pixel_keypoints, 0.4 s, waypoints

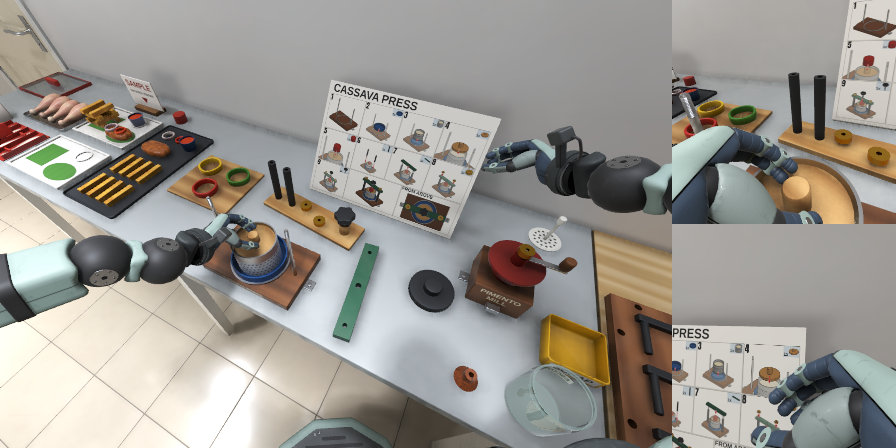R 288 -115 538, -68 3 73, 54 -64 54, 21, tips 13 23 104, 18 56 105, 4 55 105, -11 56 102. L -181 26 621, 63 28 72, 35 73 -59, 35, tips 13 -15 105, 20 -63 105, 6 -64 106, -8 -34 55. Base. Head -3 50. Camera 605, 0 -64 -77

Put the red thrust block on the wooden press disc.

R735385500650414503655399497t500500500i500500500m500500499r500500500 L345485458406523468402497463t500500500i500500500m500500500r500500500 B500500500
